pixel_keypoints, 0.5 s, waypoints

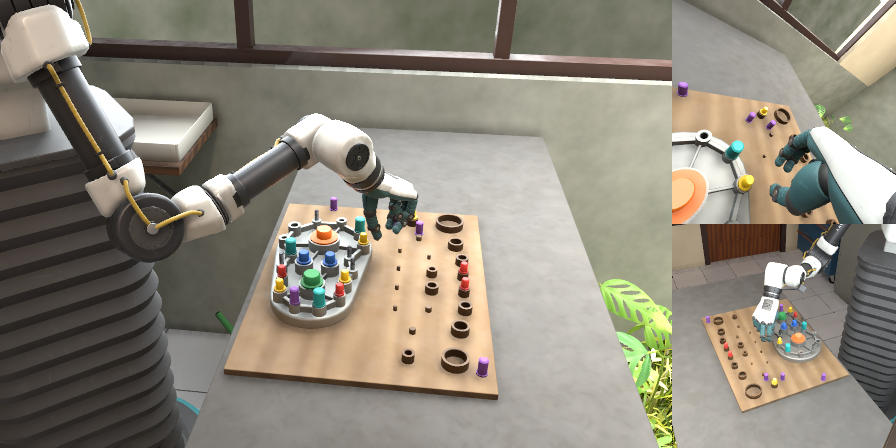R 88 8 1170, 3 85 53, 76 -36 54, 22, tips 15 28 125, 24 65 125, 6 65 125, -10 41 61, -21 39 56. Base. Camera 687, 0 -86 -50

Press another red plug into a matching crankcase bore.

R627446479615543481628531479t500500500i500500500m500500500r500499505l500500503 B500500500
